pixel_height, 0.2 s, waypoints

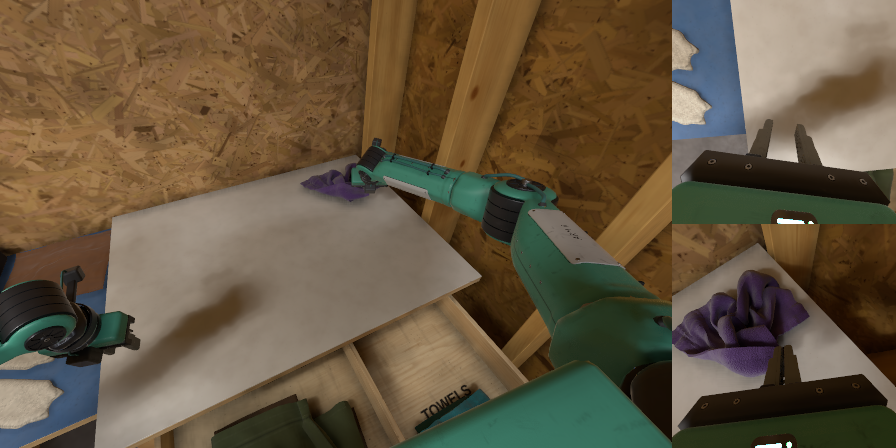R 106 592 810, 3 80 60, 100 -2 -3, 3. L -407 562 257, -5 97 25, 98 0 21, 33. Base. Head -20 43. Camera 783, 0 69 73, 100 0 0

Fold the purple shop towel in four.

R363189196500499500503 L121345221500500500500 B500500500
